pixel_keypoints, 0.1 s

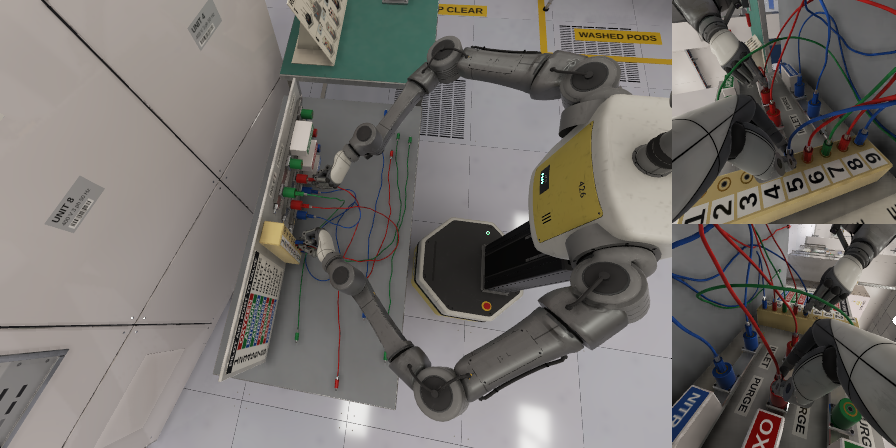R -72 -155 1050, -82 5 58, -15 94 -30, 0, tips 17 39 134, 17 61 134, 7 48 67, -11 47 60. L -109 60 978, -81 4 58, -16 94 -29, 0, tips 17 -39 134, 17 -61 137, 7 -49 68, -11 -46 60. Base. Camera 1877, -7 -31 -95

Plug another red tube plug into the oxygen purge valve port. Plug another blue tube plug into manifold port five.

R504423498476427498475434498t504532485i507470484m500500501r500499500 L492526497462530497463522497t506466484i508537480m500501501r500500500
